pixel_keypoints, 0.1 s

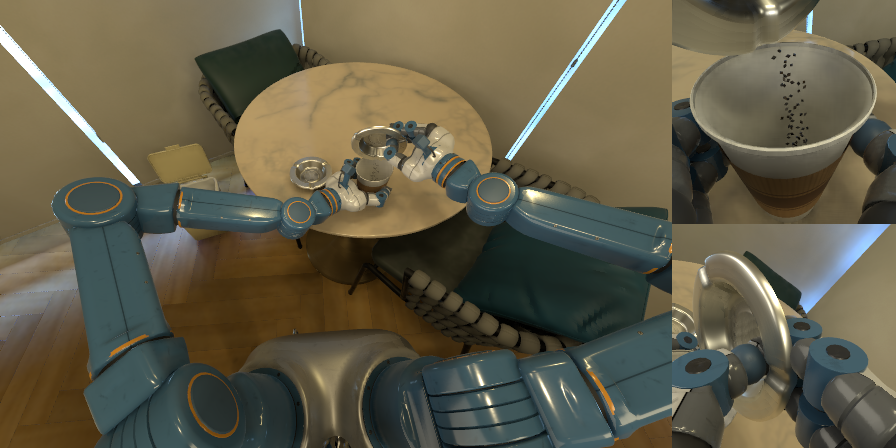R 128 -180 565, -58 -65 50, 65 -73 -20, 0, tips 0 -15 114, 16 1 116, -17 1 116. L 82 -105 670, 76 -43 49, 64 64 -42, 68, tips 0 47 115, 15 -45 117, -15 -43 117. Camera 1331, 0 -54 -84

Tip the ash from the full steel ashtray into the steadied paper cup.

R605428509558379494565367491t500514491i499489492m502487490 L495463500543447505522421496t500497500i500503500m500503500
